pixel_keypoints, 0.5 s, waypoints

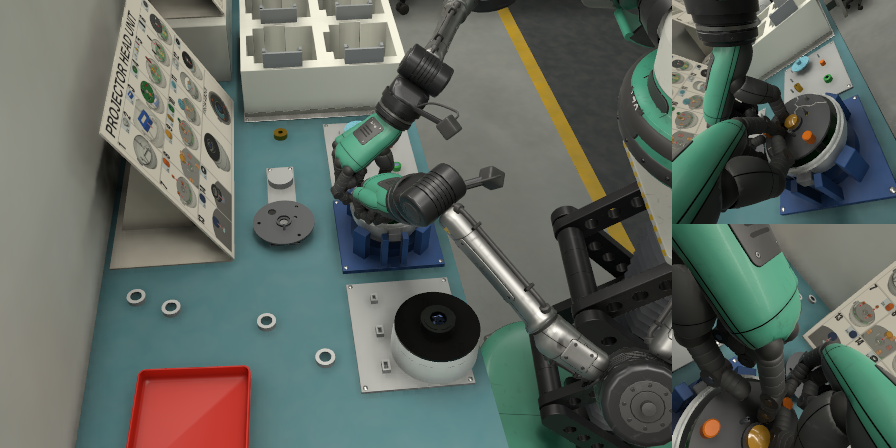R 39 -39 1163, 0 71 70, -90 30 -31, 2, tips 18 34 105, 19 60 108, 6 43 71, -10 40 63, -21 39 57. L 77 8 1109, -6 63 78, 39 73 -56, 0, tips 33 -78 94, 29 -110 121, 5 -40 64, -10 -37 59, -22 -37 54. Base. Camera 1672, 0 -71 -71

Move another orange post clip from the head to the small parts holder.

R525361492528451492519456494t502515493i504483490m500500495r500500495l500500496 L559431511554524506548511507t500500500i497520505m500500501r500500500l500500500 B500500500
